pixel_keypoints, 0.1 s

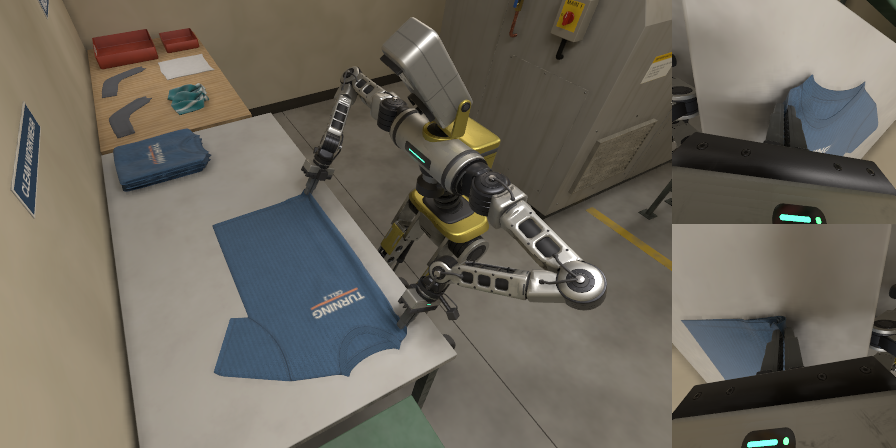R -104 -125 1449, -40 78 48, 79 3 61, 5. L 185 275 1054, -41 78 48, -79 -3 -61, 4. Base. Camera 973, -1 -70 -71

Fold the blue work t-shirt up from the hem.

R484410501471449503473450499 L588602501564648503568647498 B500500500
